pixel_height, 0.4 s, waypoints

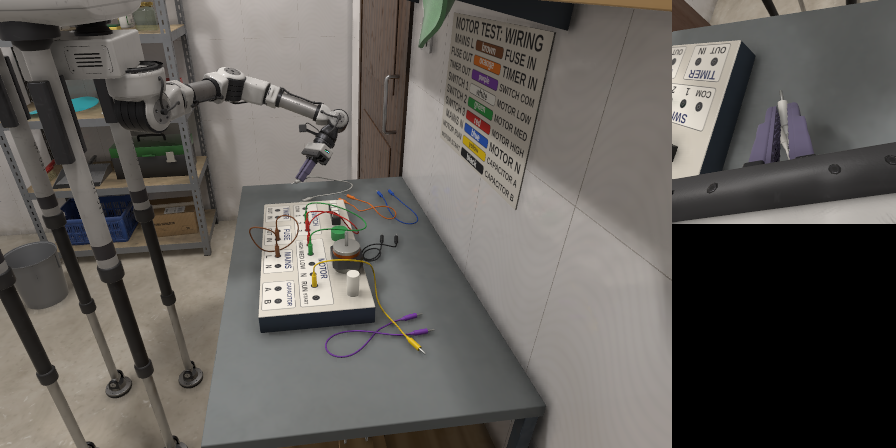R -120 562 1287, -54 66 -51, -50 23 83, 10. Base. Camera 636, -1 50 87, 100 1 0

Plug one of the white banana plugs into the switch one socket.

R298158145477526448491 B500500500
